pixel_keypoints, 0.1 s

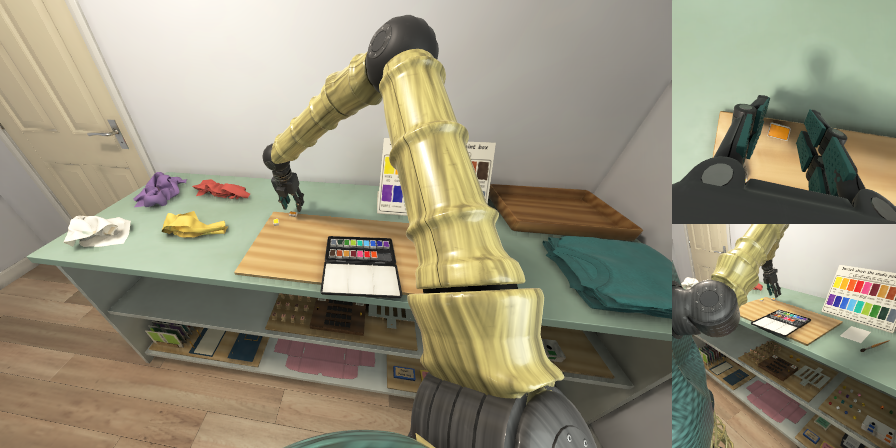R -169 -82 980, 8 56 82, 97 16 -20, 47. Base. Head -40 36. Camera 572, 0 -81 -59

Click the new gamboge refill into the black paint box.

R449441509 B500500500
